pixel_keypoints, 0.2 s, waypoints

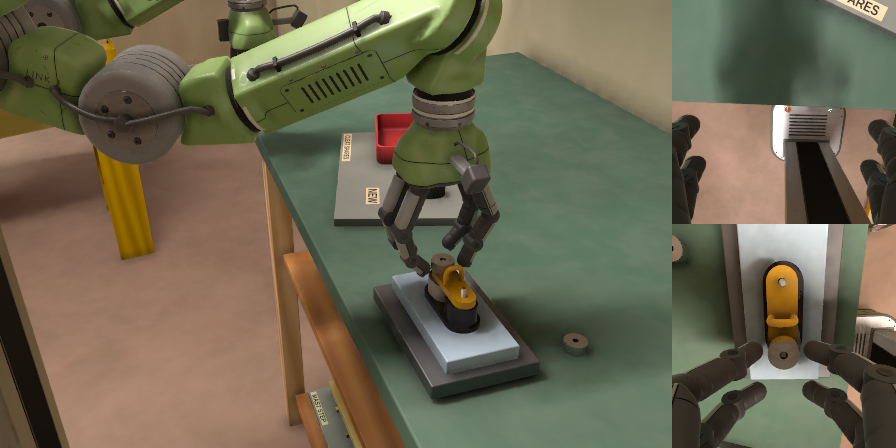R 108 28 757, 3 86 50, -96 17 -24, 31, tips 19 -24 147, 18 24 147, -18 23 147, -18 -23 146. L -128 -199 1143, 3 87 50, 30 47 -83, 126, tips 18 74 147, 18 -74 147, -18 -74 147, -18 74 147. Base. Camera 491, -3 -87 -50

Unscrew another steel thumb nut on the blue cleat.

R604384500619532499579543501t500500500i500501500m500500500r500501500 L414204500430338500412295500 B500500500
